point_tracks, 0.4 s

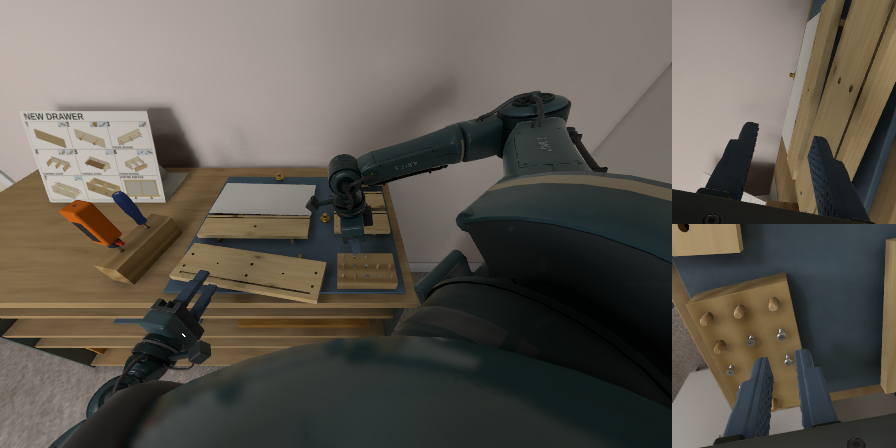R 52 52 578, 17 69 70, 0 -71 70, 19. L -278 127 491, 17 -65 74, -2 75 66, 41. Base. Head -40 46. Camera 548, 0 -69 -72
0: (349.4, 208.7, 0.494)
1: (356.0, 249.9, 0.564)
2: (355.0, 237.7, 0.592)
10: (165.0, 339.8, 0.402)
11: (210.1, 290.2, 0.511)
12: (200.1, 273.8, 0.471)
base: (0.000, 0.000, 0.000)
head: (-0.696, 0.802)

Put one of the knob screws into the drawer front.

0: (349.6, 214.0, 0.504)
1: (355.6, 253.6, 0.575)
2: (354.6, 241.4, 0.602)
10: (164.8, 339.9, 0.402)
11: (210.0, 290.4, 0.511)
12: (200.1, 273.9, 0.471)
